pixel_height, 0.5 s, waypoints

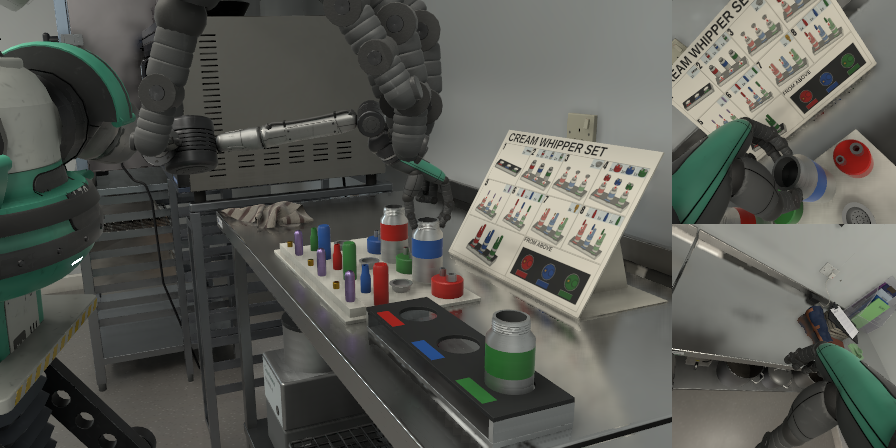R -27 28 287, -1 100 0, 99 1 -13, 96, tips 15 -12 123, 21 106 124, 4 106 125, -13 107 122, -28 104 102. L 162 297 1171, -1 100 0, -96 -1 -27, 37, tips 15 -20 124, 24 -72 125, 6 -71 125, -10 -40 64, -21 -39 57. Base. Camera 426, -1 25 97, 100 3 0

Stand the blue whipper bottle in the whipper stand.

R275127398 L430184206500501500485t503464487i498521494m500519493r500499495l500499495 B500500500
